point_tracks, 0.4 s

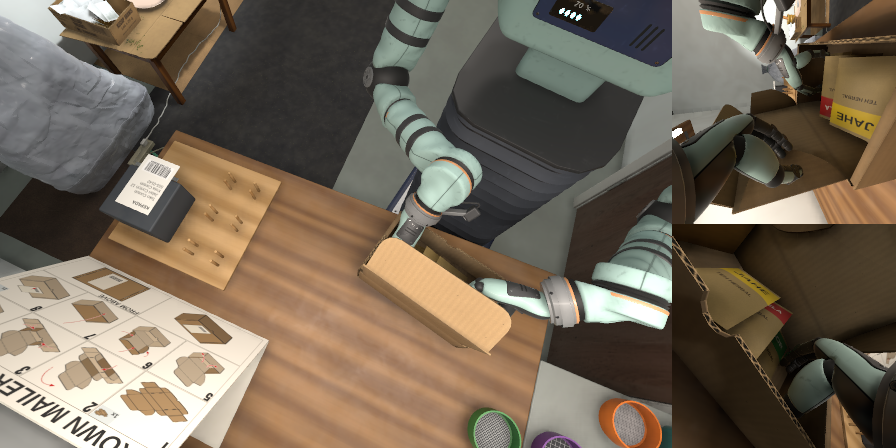R 112 52 666, -16 24 96, -54 79 -29, 55, tips 13 6 104, 18 73 105, 3 73 106. L 194 149 504, -52 72 47, 79 61 -6, 21, tips 13 -22 105, 18 -56 105, 3 -55 105. Base. Camera 662, -2 -34 -94
0: (414.2, 236.9, 0.551)
1: (399.7, 234.0, 0.677)
2: (381.5, 264.1, 0.655)
3: (0.013, 0.006, 0.104)
4: (0.018, 0.073, 0.105)
5: (0.003, 0.073, 0.106)
10: (523.9, 269.5, 0.448)
11: (473.3, 329.4, 0.502)
12: (451.4, 312.5, 0.505)
13: (0.013, -0.022, 0.105)
14: (0.018, -0.056, 0.105)
15: (0.003, -0.055, 0.105)
base: (0.000, 0.000, 0.000)

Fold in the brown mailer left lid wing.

0: (413.0, 239.8, 0.561)
1: (399.9, 234.2, 0.688)
2: (380.7, 266.7, 0.665)
3: (0.017, 0.003, 0.105)
4: (0.022, 0.078, 0.105)
5: (0.004, 0.073, 0.106)
10: (519.6, 271.6, 0.451)
11: (470.8, 333.0, 0.502)
12: (447.8, 315.2, 0.505)
14: (0.018, -0.057, 0.105)
15: (0.004, -0.060, 0.107)
